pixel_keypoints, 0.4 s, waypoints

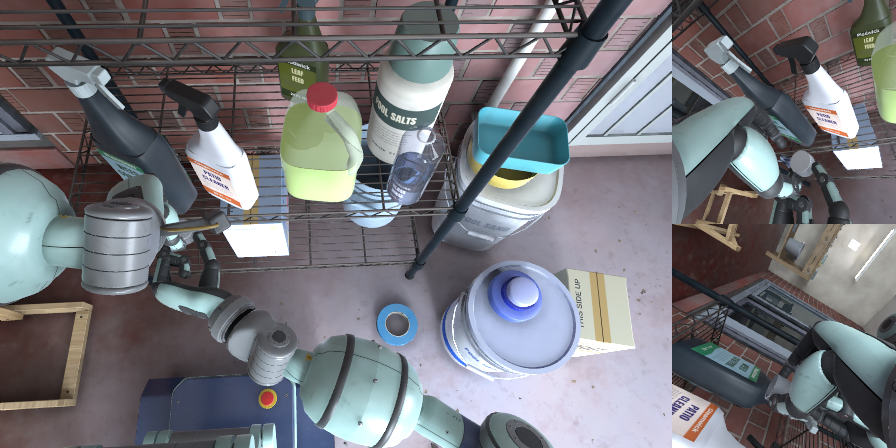R -228 27 604, -23 -85 48, -97 20 -12, 14, tips 15 26 124, 15 64 125, 7 45 63, -10 42 56. L -227 2 558, -4 38 92, 47 82 -32, 26, tips 15 -18 124, 15 -75 125, 6 -44 74, -10 -40 66. Camera 793, 4 -39 -92

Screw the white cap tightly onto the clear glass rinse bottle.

R351642498355524497341528500t502515496i502487496m500500500 L307446545346527534336482537t500500500i500500500m500499500r500500500
